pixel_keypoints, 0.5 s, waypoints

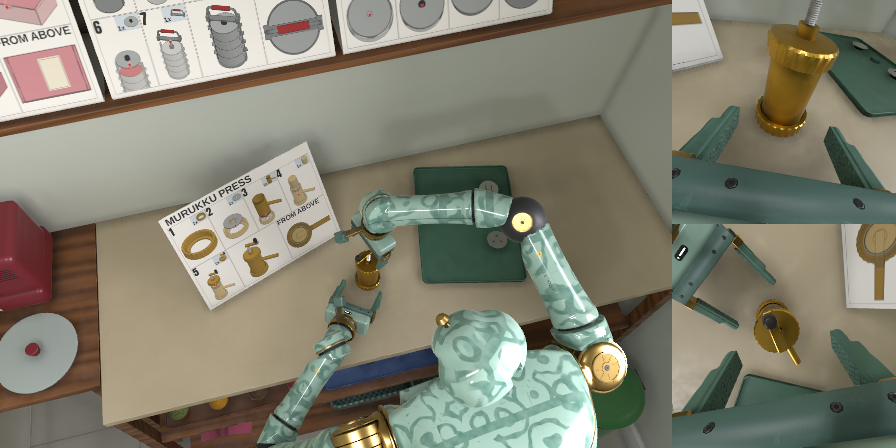R 78 60 1446, -8 42 91, -56 -77 30, 94. L 65 176 1543, 36 -57 74, 93 29 -22, 90. Base. Camera 1467, -3 -50 -86

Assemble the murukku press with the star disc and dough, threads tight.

R567518458564558477529512447 L504659482 B500500500
